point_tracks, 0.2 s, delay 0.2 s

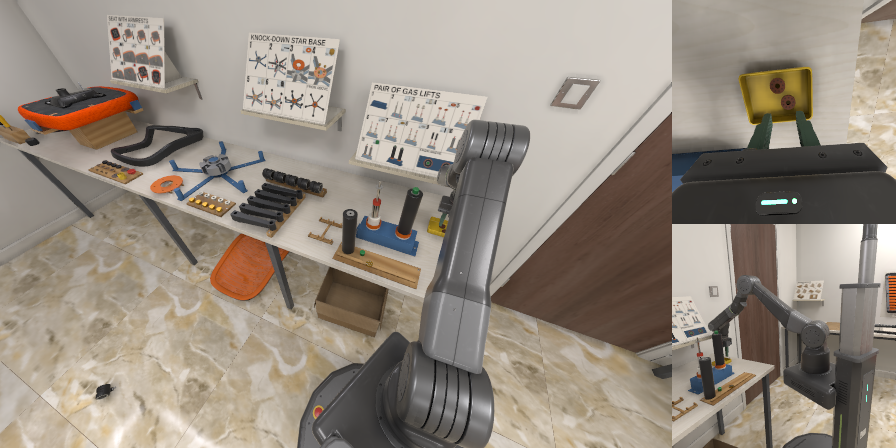R 449 1 953, 2 66 75, 91 31 -29, 34. Base. Camera 744, 0 -70 -72
0: (456.9, 201.6, 0.864)
1: (439.1, 221.3, 0.961)
2: (453.0, 225.4, 0.946)
base: (0.000, 0.000, 0.000)

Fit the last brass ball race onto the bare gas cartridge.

0: (452.1, 209.9, 0.821)
1: (433.8, 230.6, 0.915)
2: (448.4, 235.1, 0.899)
